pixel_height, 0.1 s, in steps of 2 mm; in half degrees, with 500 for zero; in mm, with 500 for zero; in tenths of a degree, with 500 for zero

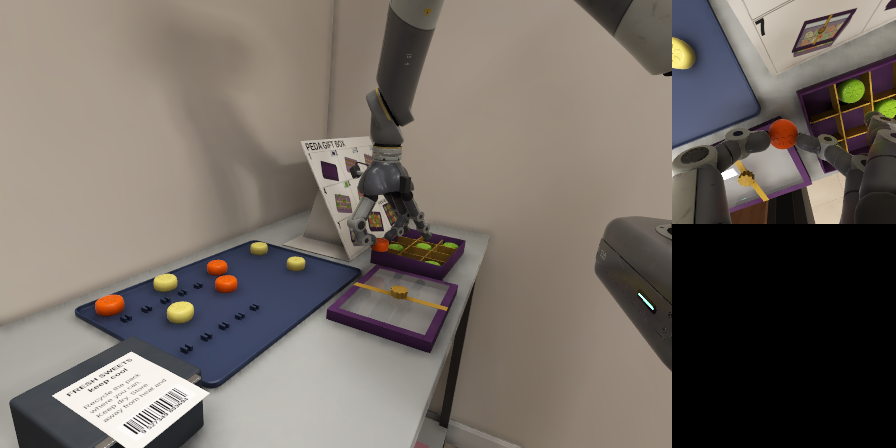R 114 262 763, 3 100 3, 80 -4 59, 30, tips 0 -29 158, 30 109 169, 0 24 160, -30 115 165. Base. Camera 1156, 2 29 96, 100 -6 0

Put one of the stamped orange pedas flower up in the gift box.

R400239447501495499486t500503499i500500500m500497499r500500500 B500500500
